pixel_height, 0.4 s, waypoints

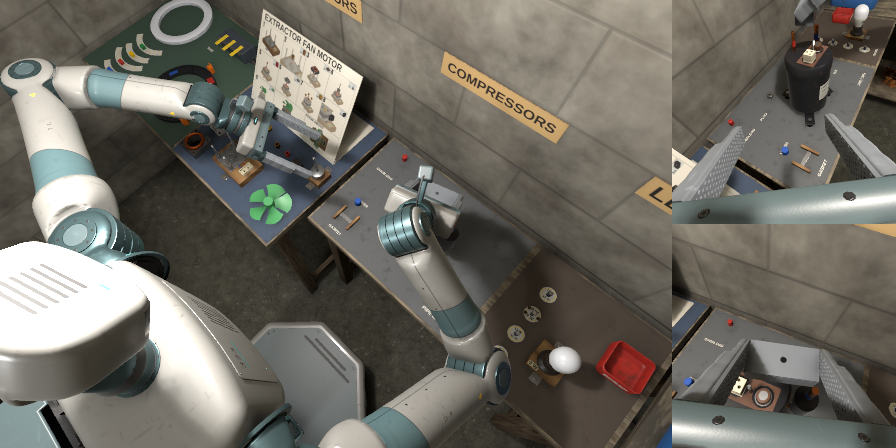R 149 768 400, 37 69 62, 86 0 -51, 83. L -137 781 525, 78 61 -13, -16 0 -99, 100. Base. Camera 1068, -9 91 40, 100 10 0

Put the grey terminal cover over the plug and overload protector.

R415194288498530501490 L309153287 B500500500
